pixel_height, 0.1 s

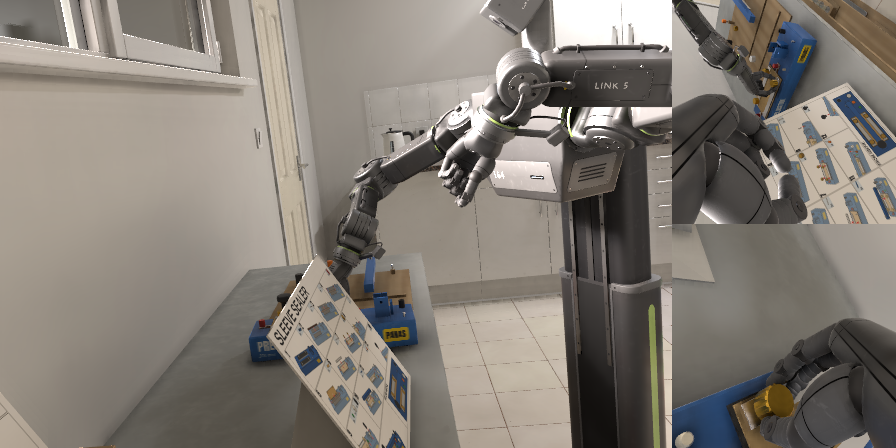R -55 451 1342, 1 100 1, -86 2 -51, 16, tips 10 25 104, 20 54 105, 5 54 105, -8 34 50, -18 33 45. L 162 167 920, -53 82 -22, 9 -21 -97, 0, tips 15 -31 91, 16 -48 92, 6 -37 62, -8 -34 56, -18 -33 50. Base. Camera 535, -2 18 98, 99 13 0

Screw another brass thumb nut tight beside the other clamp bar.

R336313085500475502499t500499499i499501500m499501500r500500501l500500501 L458206368500500500500t500500500i500500500m500500500r500500500l500500500 B500500500
